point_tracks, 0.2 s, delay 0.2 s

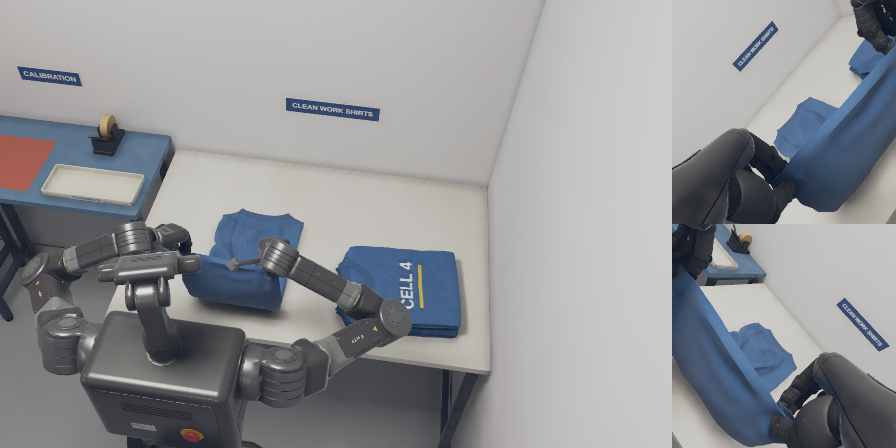R -171 115 1678, -5 61 79, -21 -78 59, 3, tips 15 37 124, 16 55 126, 3 55 126, -13 47 122, -28 49 109. L -398 86 1692, -2 61 79, -47 70 -55, 0, tips 17 -49 120, 21 -60 125, 4 -57 124, -13 -53 122, -28 -55 109. Base. Camera 2444, 4 -65 -76
0: (265.9, 240.5, 1.583)
1: (268.3, 271.9, 1.671)
2: (267.0, 264.5, 1.684)
3: (0.015, 0.037, 0.124)
4: (0.016, 0.055, 0.126)
5: (0.003, 0.055, 0.126)
6: (-0.013, 0.047, 0.122)
7: (-0.028, 0.049, 0.109)
10: (171.3, 228.5, 1.597)
11: (177.4, 259.6, 1.687)
12: (182.0, 253.9, 1.698)
13: (0.017, -0.049, 0.120)
14: (0.021, -0.060, 0.125)
15: (0.004, -0.057, 0.124)
16: (-0.013, -0.053, 0.122)
17: (-0.028, -0.055, 0.109)
base: (0.000, 0.000, 0.000)

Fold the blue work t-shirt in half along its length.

0: (266.6, 238.8, 1.589)
1: (268.8, 269.9, 1.678)
2: (267.6, 263.5, 1.690)
3: (0.019, 0.067, 0.110)
4: (0.019, 0.037, 0.118)
5: (0.004, 0.044, 0.121)
6: (-0.013, 0.048, 0.122)
10: (172.4, 226.9, 1.604)
11: (178.3, 258.1, 1.693)
12: (182.9, 252.5, 1.704)
13: (0.019, -0.066, 0.111)
14: (0.020, -0.042, 0.118)
15: (0.004, -0.050, 0.121)
16: (-0.013, -0.054, 0.122)
base: (-0.006, 0.000, 0.000)
